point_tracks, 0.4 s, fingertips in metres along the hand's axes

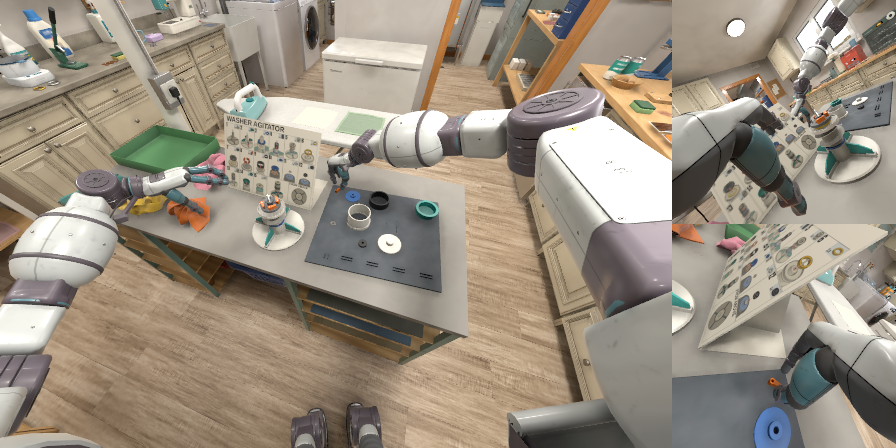R 11 -174 949, 0 61 79, -66 -59 46, 12, tips 21 35 154, 23 81 155, 9 55 93. L -413 -95 739, 52 27 81, -70 67 23, 119, tips 21 14 152, 30 -130 154, 6 -130 154. Base. Head -6 52. Camera 701, 0 -61 -79
0: (337.8, 158.2, 0.854)
1: (340.2, 183.9, 0.942)
2: (335.1, 180.1, 0.957)
3 thumb: (0.021, 0.035, 0.154)
4 index: (0.023, 0.081, 0.155)
5 middle: (0.009, 0.055, 0.093)
10: (168.8, 178.7, 0.642)
11: (197.9, 208.7, 0.755)
12: (222.0, 179.1, 0.723)
13 thumb: (0.021, 0.014, 0.152)
14 index: (0.030, -0.130, 0.154)
15 middle: (0.006, -0.130, 0.154)
base: (0.000, 0.000, 0.000)
head: (-0.109, 0.913)

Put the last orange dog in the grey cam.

0: (337.6, 163.7, 0.875)
1: (339.9, 188.3, 0.963)
2: (335.0, 184.5, 0.977)
3 thumb: (0.022, 0.034, 0.153)
5 middle: (0.009, 0.054, 0.093)
10: (168.7, 178.6, 0.641)
11: (197.8, 208.7, 0.755)
12: (221.9, 179.0, 0.722)
